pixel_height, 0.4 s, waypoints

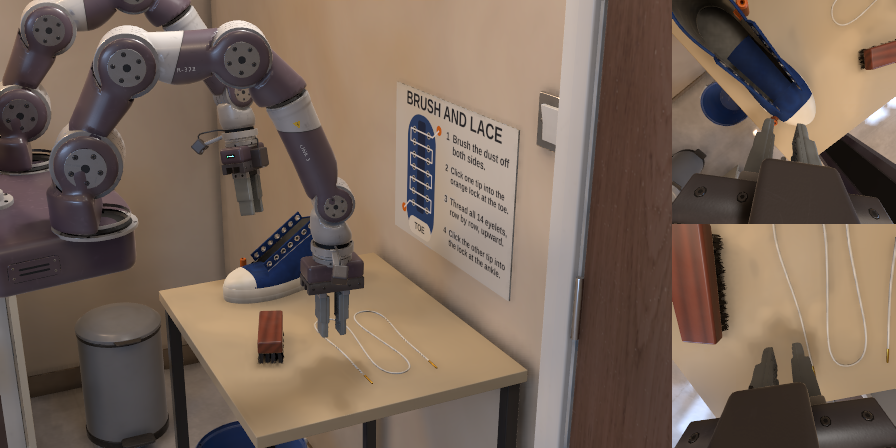R -14 714 1439, -2 100 0, 95 1 32, 20. L -171 617 1765, 13 97 -20, -40 -13 -91, 24. Base. Camera 782, 0 35 94, 100 1 0

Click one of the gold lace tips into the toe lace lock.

R357333066500487499500 L231212144469530461500 B500500500
